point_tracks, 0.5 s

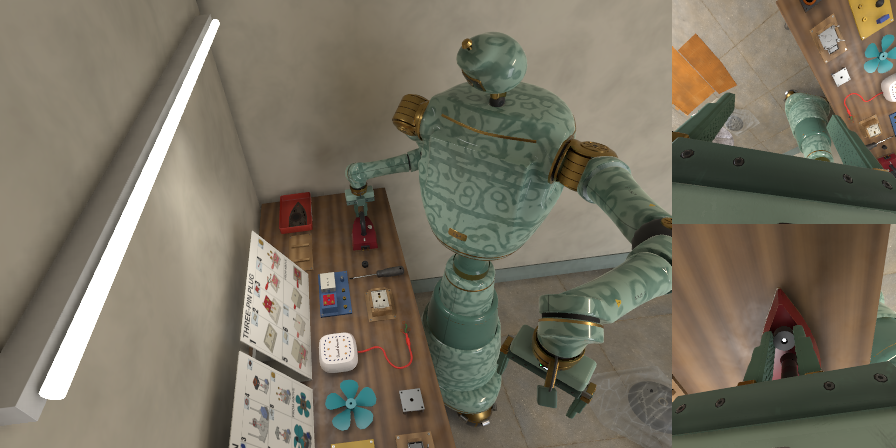R 105 -46 1695, 12 71 69, 99 -17 1, 23. L 346 283 707, 11 73 68, -74 -40 54, 110. Base. Camera 2037, -11 -73 -68
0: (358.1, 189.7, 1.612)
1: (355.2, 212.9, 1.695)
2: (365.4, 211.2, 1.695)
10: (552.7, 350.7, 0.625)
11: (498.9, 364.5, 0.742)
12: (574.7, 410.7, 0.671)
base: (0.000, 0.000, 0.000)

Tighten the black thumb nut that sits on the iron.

0: (358.4, 190.0, 1.611)
1: (357.7, 210.7, 1.703)
2: (363.3, 213.9, 1.685)
10: (552.6, 351.1, 0.625)
11: (498.9, 364.8, 0.742)
12: (574.7, 411.0, 0.672)
